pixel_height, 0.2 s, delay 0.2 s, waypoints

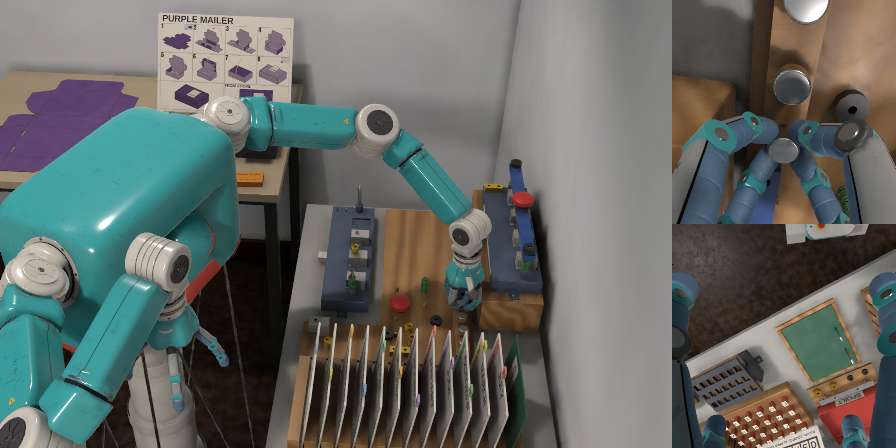R -237 987 890, 0 100 0, 98 0 20, 126, tips 0 -73 123, 72 0 123, 0 72 123, -72 0 123. L 294 1334 1400, 1 100 0, -66 1 -75, 15, tips 0 14 123, 14 0 123, 0 -14 123, -14 0 123. Base. Camera 1388, 1 62 78, 100 -1 0

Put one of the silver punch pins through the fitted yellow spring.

R175365402 L461300060500501501486t500488494i482500490m500519489r519500489
